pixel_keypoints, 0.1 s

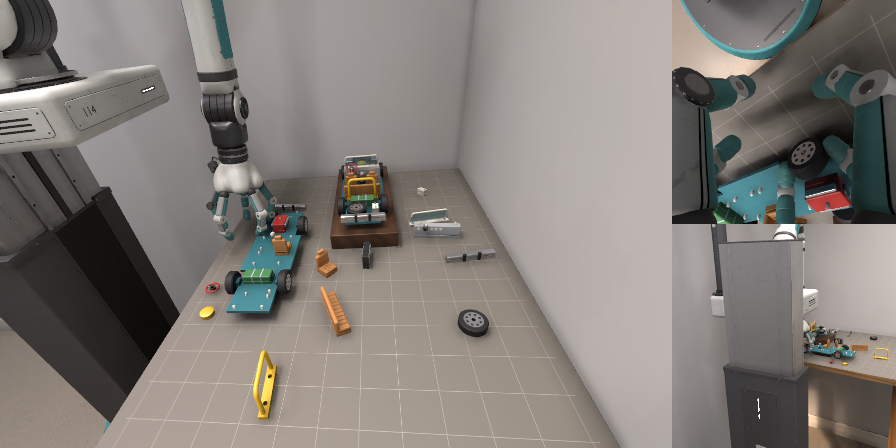R -208 0 715, 3 89 45, 99 3 -11, 82, tips 0 -51 147, 48 -16 146, 27 39 146, -27 41 146, -48 -16 147. Base. Camera 406, -11 -83 -55

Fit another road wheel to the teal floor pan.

R402423500387498500433499499t500500500i501500500m499508500r502504500l499500500 B500500500
